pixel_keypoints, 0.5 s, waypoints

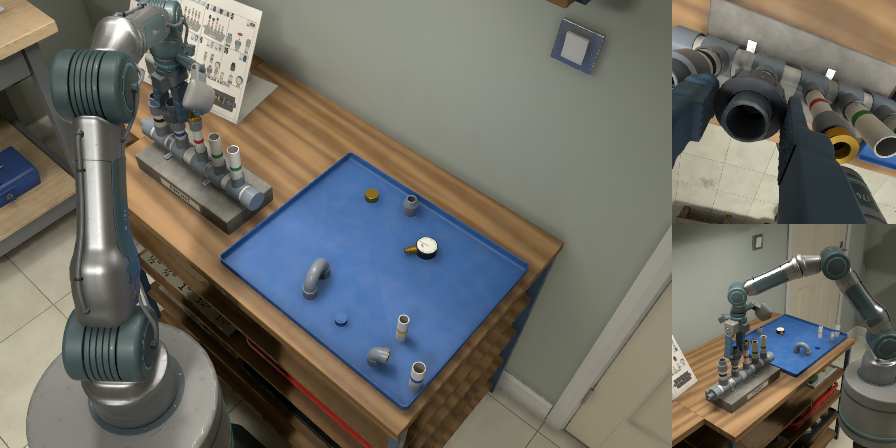R -345 -245 1484, -1 63 78, 78 49 -39, 55. Base. Camera 1209, 1 -63 -78

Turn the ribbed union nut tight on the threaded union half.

R331277497338326500344355493 B500500500
